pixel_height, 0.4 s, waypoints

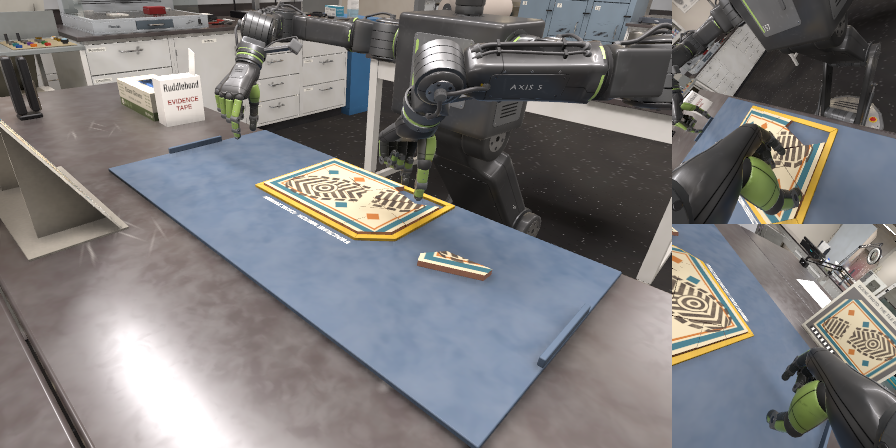R -195 315 975, 0 100 -1, -37 -1 -93, 30, tips 15 15 125, 15 78 125, 6 44 74, -10 40 66, -22 39 60. L 137 317 701, 2 100 -7, 18 -7 -98, 34, tips 15 -13 124, 15 -80 125, 6 -44 74, -10 -40 66, -21 -39 59. Base. Camera 399, 1 49 87, 100 -2 0

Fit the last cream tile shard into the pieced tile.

R244128083500500500499t500500500i500499500m500500500r500500500l500500500 L424195080502416502501t500500500i500500500m500500500r499500499l500500500 B500500500
